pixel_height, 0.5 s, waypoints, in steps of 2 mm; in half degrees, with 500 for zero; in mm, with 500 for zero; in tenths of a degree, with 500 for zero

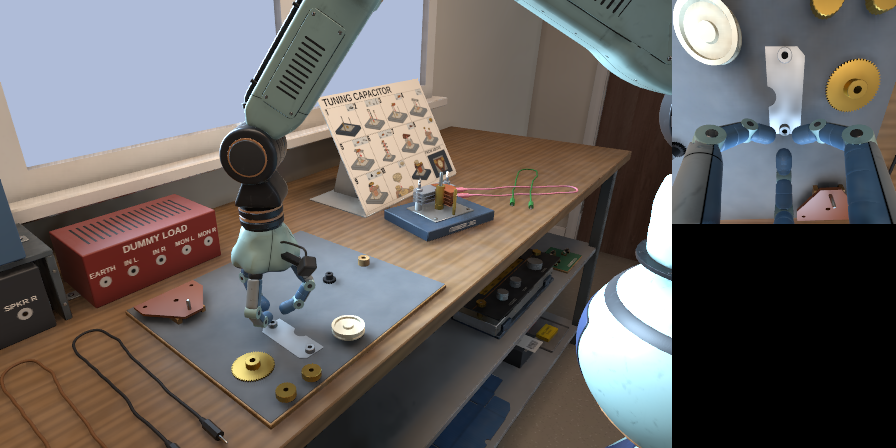R -106 403 583, 1 100 0, -97 1 -25, 21, tips 0 -19 133, 16 9 133, -16 9 133. Base. Camera 1234, -1 40 91, 100 3 0

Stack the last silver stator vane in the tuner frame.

R272327403500500500501t500500500i500500500m500500500 B500500500
